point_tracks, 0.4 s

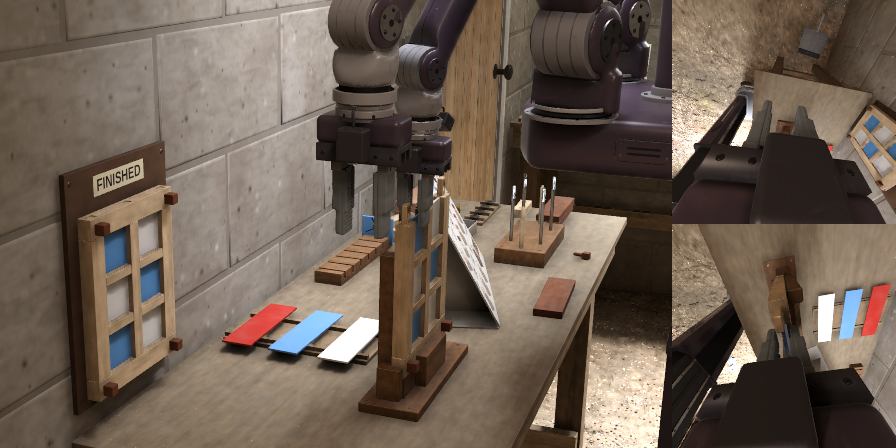R 118 -11 1581, -1 96 29, -93 -11 35, 19. L 30 0 1174, -1 96 28, -93 -11 35, 34. Base. Camera 710, 1 -96 -27
0: (416.0, 137.5, 1.546)
1: (425.7, 217.4, 1.574)
2: (401.0, 214.5, 1.587)
10: (363.5, 116.2, 1.141)
11: (339.4, 220.0, 1.184)
12: (385.1, 225.1, 1.165)
base: (0.000, 0.000, 0.000)

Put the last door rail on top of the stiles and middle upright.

0: (416.5, 123.7, 1.540)
1: (426.2, 204.1, 1.568)
2: (401.4, 201.3, 1.581)
10: (363.4, 116.3, 1.141)
11: (336.9, 219.8, 1.185)
12: (387.7, 225.5, 1.164)
